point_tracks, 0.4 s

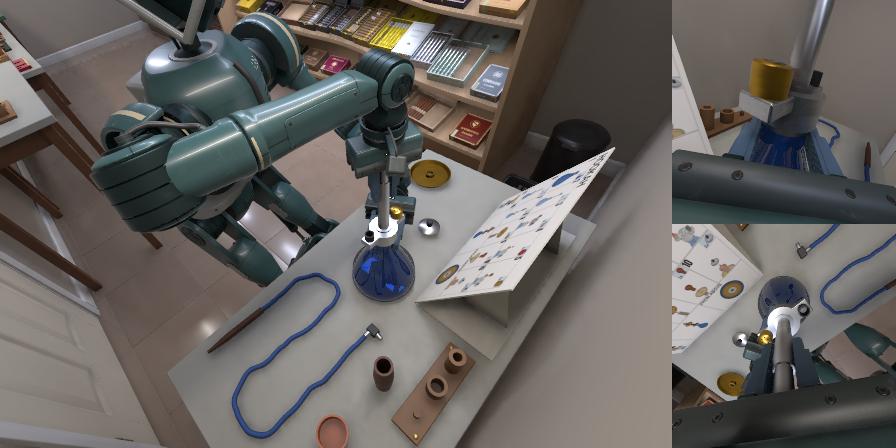R 86 -57 571, 11 62 77, -94 32 -12, 21. L 101 37 683, -26 77 -58, -96 -13 25, 46. Base. Camera 722, -11 -63 -77
0: (382.8, 135.5, 0.479)
1: (393.0, 187.8, 0.574)
2: (371.9, 194.9, 0.569)
10: (390.9, 199.9, 0.753)
11: (367.0, 238.1, 0.691)
12: (397.7, 242.7, 0.674)
base: (0.000, 0.000, 0.000)

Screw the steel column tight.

0: (383.4, 135.5, 0.478)
1: (388.2, 189.7, 0.572)
2: (377.8, 192.8, 0.570)
10: (390.6, 200.0, 0.753)
11: (369.3, 238.9, 0.690)
12: (395.4, 242.5, 0.676)
